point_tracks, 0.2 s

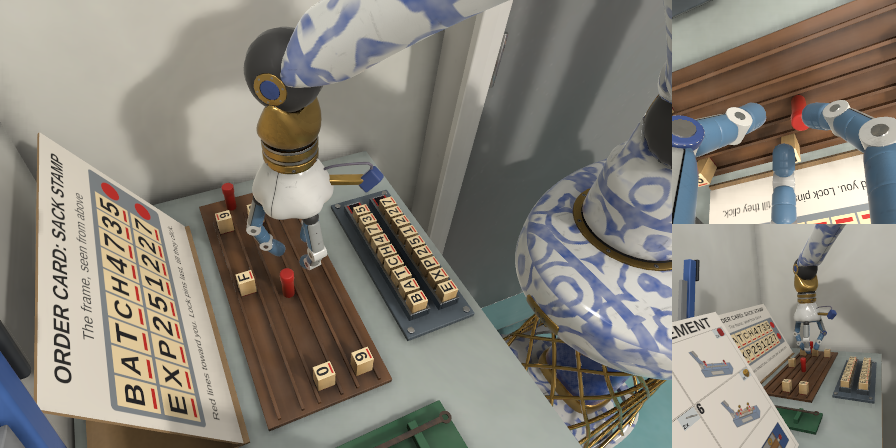R -51 28 622, -2 67 74, -46 65 -61, 31, tips 0 -24 147, 20 12 147, -20 11 147. Base. Camera 568, 1 -68 -73
0: (291.3, 176.2, 0.533)
1: (305.6, 231.8, 0.637)
2: (285.9, 258.3, 0.606)
3: (0.000, -0.024, 0.147)
4: (0.020, 0.012, 0.147)
5: (-0.020, 0.011, 0.147)
base: (0.000, 0.000, 0.000)

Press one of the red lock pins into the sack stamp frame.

0: (281.3, 190.6, 0.532)
1: (297.8, 245.2, 0.635)
2: (274.7, 270.8, 0.605)
4: (0.020, 0.011, 0.147)
5: (-0.020, 0.012, 0.147)
